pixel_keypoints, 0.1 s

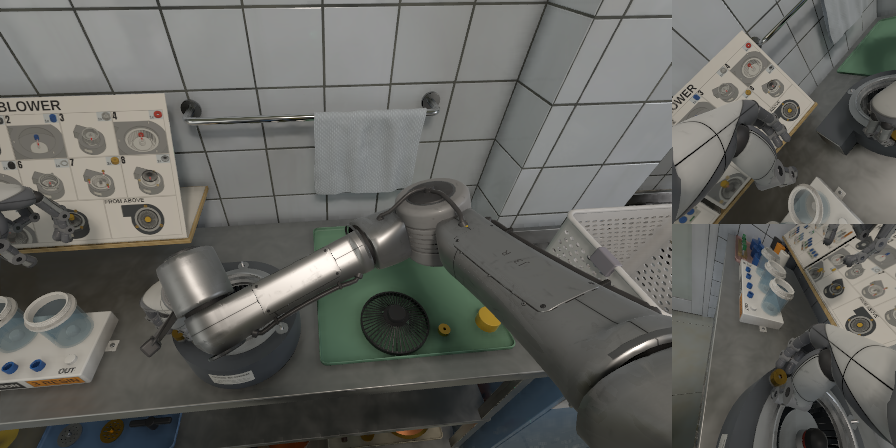R -290 196 589, 0 73 68, -88 -33 35, 30, tips 15 27 134, 26 73 135, 7 74 135, -11 45 65. L -476 37 519, 0 73 69, -25 67 -70, 40, tips 14 -22 134, 25 -79 135, 7 -79 135, -11 -43 71. Base. Camera 663, 0 -73 -69

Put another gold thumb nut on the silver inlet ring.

R318592487354662486333641491t500500500i499502500m500500500r500499505 L157445500191555496227512503t500500500m500500500r500499499 B500500500
